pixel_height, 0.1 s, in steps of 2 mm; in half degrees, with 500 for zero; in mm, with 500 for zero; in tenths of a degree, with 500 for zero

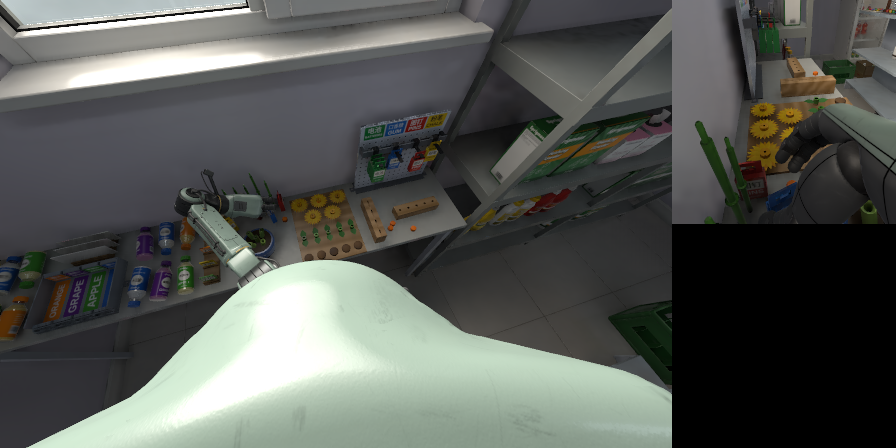R -297 724 519, 5 81 58, 99 4 -14, 59, tips 19 17 149, 31 95 150, 8 95 150, -14 49 79. Base. Camera 1679, 0 87 50, 100 0 0

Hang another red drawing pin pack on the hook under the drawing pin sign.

R250206469499499501501t500500500i500500500m500500500r500500500 B500500500
